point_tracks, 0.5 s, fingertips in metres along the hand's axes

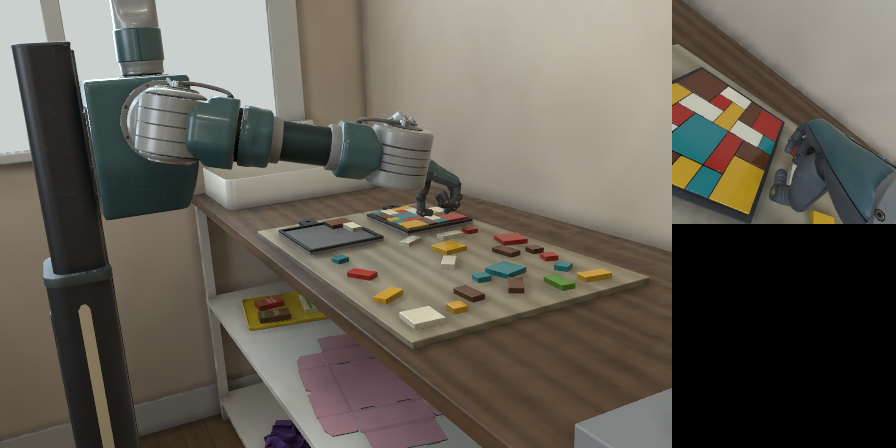R 226 -15 1389, 6 96 26, 93 -15 33, 15, tips 18 26 106, 17 68 108, 6 44 74, -10 40 66, -21 40 59. Base. Camera 400, -7 -96 -25
0: (437.0, 162.0, 1.357)
1: (431.0, 217.2, 1.383)
2: (445.0, 214.8, 1.395)
3 thumb: (0.018, 0.026, 0.106)
4 index: (0.017, 0.068, 0.108)
5 middle: (0.006, 0.044, 0.074)
6 ring: (-0.010, 0.040, 0.066)
7 little: (-0.021, 0.040, 0.059)
base: (0.000, 0.000, 0.000)

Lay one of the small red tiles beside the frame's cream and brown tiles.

0: (468.3, 168.6, 1.346)
1: (461.6, 224.0, 1.372)
2: (475.7, 221.7, 1.383)
